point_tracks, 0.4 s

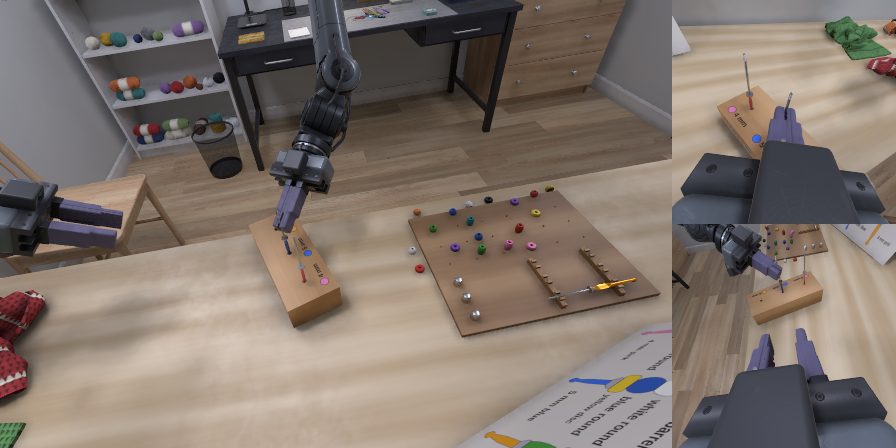R -325 6 498, 88 18 44, 22 67 -71, 30. L -86 -1 575, -30 92 -27, -92 -20 34, 2. Base. Camera 512, -10 -70 -70
0: (-0.6, 211.4, 0.445)
1: (112.8, 215.9, 0.515)
2: (104.2, 239.9, 0.480)
10: (306.1, 159.7, 0.607)
11: (277.2, 221.1, 0.578)
12: (288.6, 223.7, 0.571)
base: (0.000, 0.000, 0.000)

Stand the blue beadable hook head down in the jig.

0: (-0.6, 211.3, 0.445)
1: (112.8, 215.9, 0.516)
2: (104.2, 239.8, 0.480)
10: (305.7, 159.5, 0.608)
11: (271.7, 219.6, 0.582)
12: (293.4, 224.7, 0.568)
